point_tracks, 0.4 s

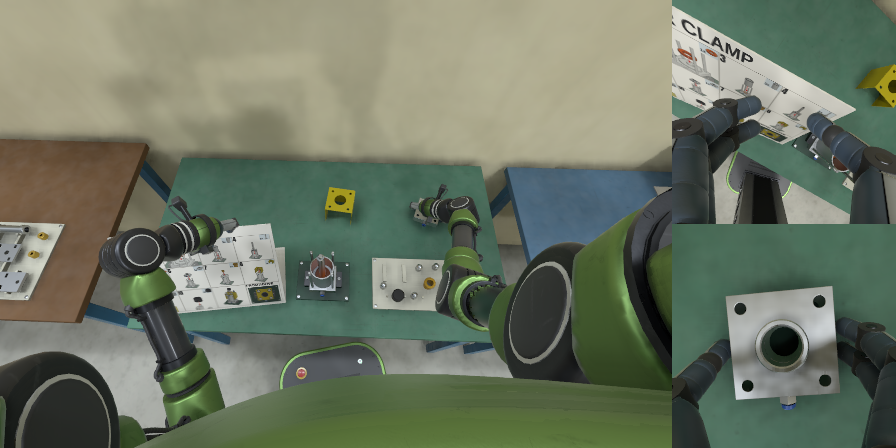R 329 -42 1112, 16 5 99, 93 33 -16, 87, tips 0 -53 146, 12 51 146, -12 51 147. L -275 26 725, -6 6 100, 88 -47 8, 39, tips 0 29 146, 12 -27 146, -12 -28 146. Base. Camera 1001, 0 -45 -89
0: (432.2, 207.9, 0.994)
1: (412.5, 206.5, 1.121)
2: (442.0, 216.2, 1.103)
3: (0.000, -0.053, 0.146)
4: (0.012, 0.051, 0.146)
5: (-0.012, 0.051, 0.147)
10: (197.0, 233.1, 0.606)
11: (228.4, 228.3, 0.728)
12: (205.3, 240.4, 0.723)
13: (0.000, 0.029, 0.146)
14: (0.012, -0.027, 0.146)
15: (-0.012, -0.028, 0.146)
base: (0.000, 0.000, 0.000)

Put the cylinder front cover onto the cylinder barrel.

0: (432.3, 207.6, 0.992)
1: (415.8, 207.3, 1.117)
2: (438.6, 214.9, 1.103)
3: (0.000, -0.019, 0.142)
4: (0.012, 0.023, 0.144)
5: (-0.012, 0.024, 0.145)
10: (197.0, 233.1, 0.606)
11: (228.5, 228.2, 0.727)
12: (205.2, 240.5, 0.723)
15: (-0.012, -0.029, 0.147)
